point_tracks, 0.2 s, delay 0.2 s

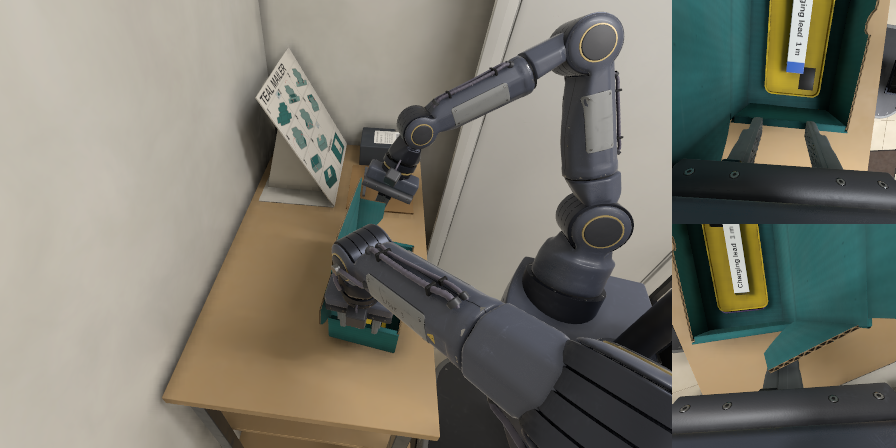R 88 -18 822, -31 77 56, -92 -39 3, 0. L 44 184 666, 3 64 77, 97 18 -18, 48. Base. Camera 680, 0 -72 -70
0: (394.4, 171.1, 0.755)
1: (377.2, 217.1, 0.822)
2: (369.2, 213.7, 0.822)
10: (360.3, 290.0, 0.573)
11: (376.6, 325.9, 0.660)
12: (340.7, 317.4, 0.672)
base: (0.000, 0.000, 0.000)

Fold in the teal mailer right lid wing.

0: (400.6, 193.7, 0.704)
1: (377.2, 231.1, 0.790)
2: (369.2, 227.1, 0.788)
10: (360.0, 294.0, 0.580)
11: (376.4, 329.2, 0.666)
12: (340.7, 321.0, 0.678)
